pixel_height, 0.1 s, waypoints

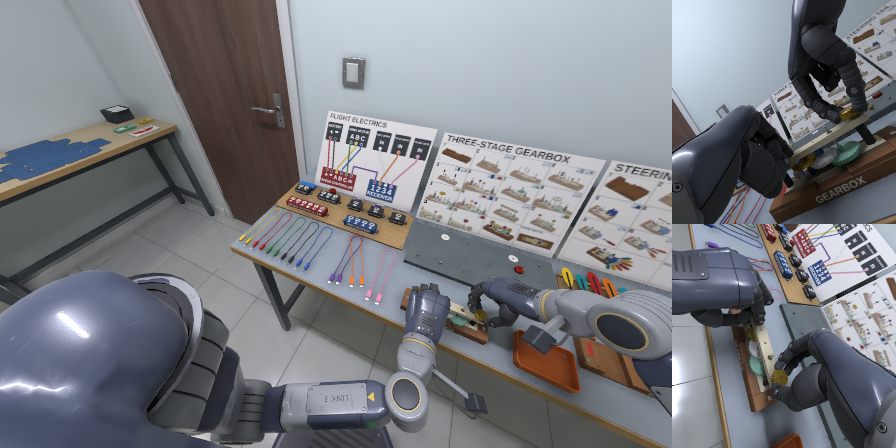R 324 492 214, 0 100 0, -33 0 94, 17, tips 15 30 124, 24 62 125, 6 62 125, -10 40 59, -21 39 53. L 231 500 256, 35 63 69, -28 77 -57, 0, tips 21 -44 80, 18 -46 124, 6 -43 74, -10 -40 66, -22 -38 60. Base. Camera 573, 0 70 71, 100 0 0

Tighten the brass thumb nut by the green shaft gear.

R481313080500555499485t501519494i499491497m499489495r500502497l500501498 L431298064499498502500t501499501i503513494m500500501r500500500l500500501 B500500500
